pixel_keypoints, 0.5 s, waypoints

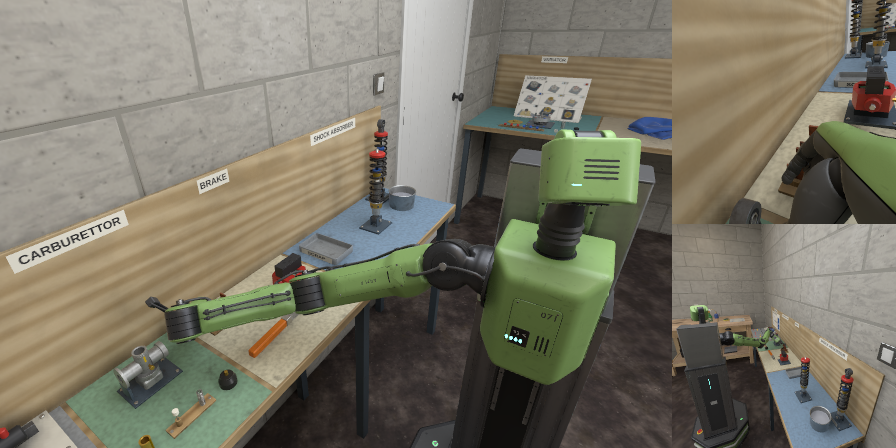R -392 257 1017, -55 55 63, 44 -45 78, 30, tips 15 16 124, 15 78 125, 6 43 74, -10 40 66. Base. Camera 768, -3 -88 -48

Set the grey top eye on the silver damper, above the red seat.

R359628549335671532346652534t500500500i500500500m500500501r500500500 B500500500
